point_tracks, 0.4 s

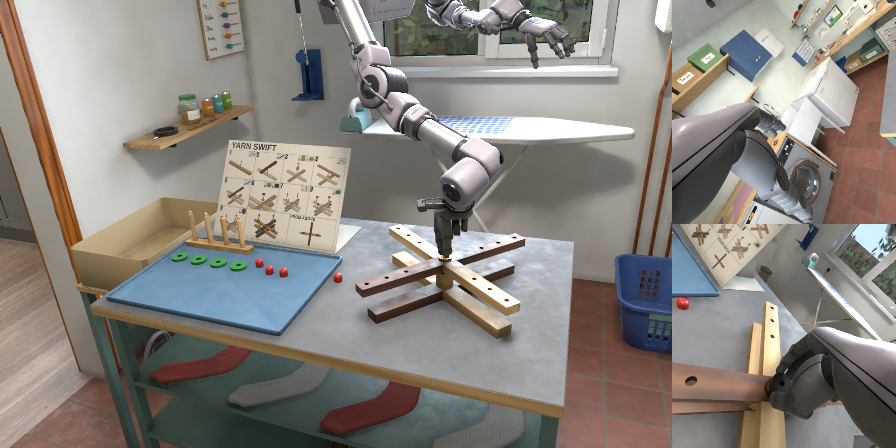R 248 55 1232, 8 91 41, -1 -41 91, 23, tips 15 27 124, 22 65 126, 5 65 125, -11 40 63, -27 38 57. L 633 -488 1603, 42 89 15, -35 1 94, 96, tips 15 12 123, 26 -105 124, 5 -106 125, -16 -106 122, -40 -102 103. Base. Camera 691, -7 -91 -41
0: (444.0, 198.1, 1.183)
1: (445.5, 251.3, 1.212)
2: (441.9, 242.8, 1.252)
3: (0.015, 0.027, 0.124)
4: (0.022, 0.065, 0.126)
5: (0.005, 0.065, 0.125)
6: (-0.011, 0.040, 0.063)
7: (-0.027, 0.038, 0.057)
10: (533.7, 20.1, 1.585)
11: (534.8, 64.1, 1.658)
12: (563.0, 52.7, 1.549)
13: (0.015, 0.012, 0.123)
14: (0.026, -0.105, 0.124)
15: (0.005, -0.106, 0.125)
16: (-0.016, -0.106, 0.122)
17: (-0.040, -0.102, 0.103)
base: (0.000, 0.000, 0.000)

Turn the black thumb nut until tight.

0: (443.9, 198.3, 1.183)
1: (442.5, 250.0, 1.219)
2: (444.3, 244.5, 1.244)
3: (0.017, 0.048, 0.117)
4: (0.021, 0.052, 0.122)
5: (0.005, 0.055, 0.121)
6: (-0.011, 0.040, 0.059)
7: (-0.027, 0.037, 0.054)
10: (533.7, 20.1, 1.585)
11: (534.8, 64.1, 1.657)
12: (563.0, 52.7, 1.548)
